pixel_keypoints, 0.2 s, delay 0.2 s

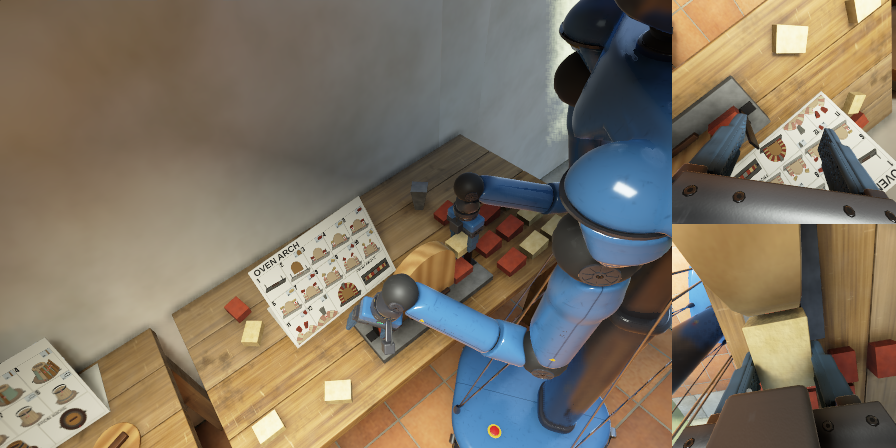R 379 49 1228, 17 65 74, -56 -56 61, 55. L 77 258 1028, -24 53 81, -96 -27 -12, 78. Base. Camera 1194, -16 -65 -74

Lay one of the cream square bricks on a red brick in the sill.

R627490511633538514617520507 L546627500 B500500500
